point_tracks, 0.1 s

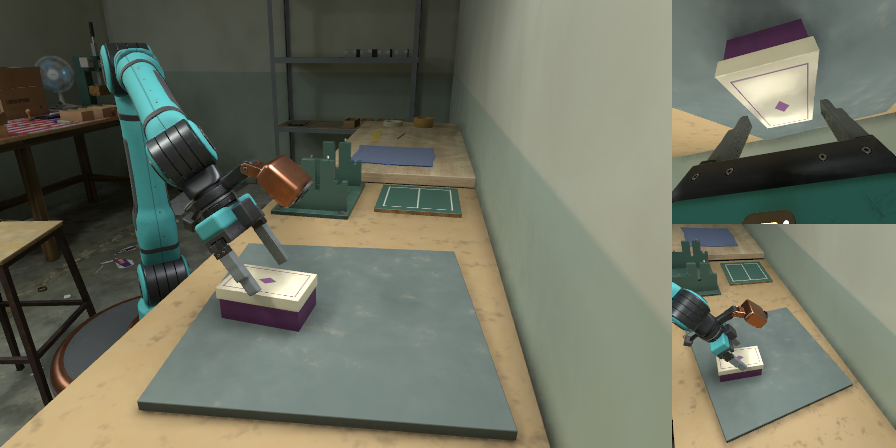R -111 75 691, 56 82 15, 29 -36 89, 97. Camera 421, 0 -93 -37
0: (221.6, 208.3, 0.673)
1: (249.0, 287.4, 0.639)
2: (280.4, 254.3, 0.743)

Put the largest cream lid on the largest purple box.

0: (213.1, 171.7, 0.666)
1: (240.3, 249.6, 0.632)
2: (273.3, 221.6, 0.736)
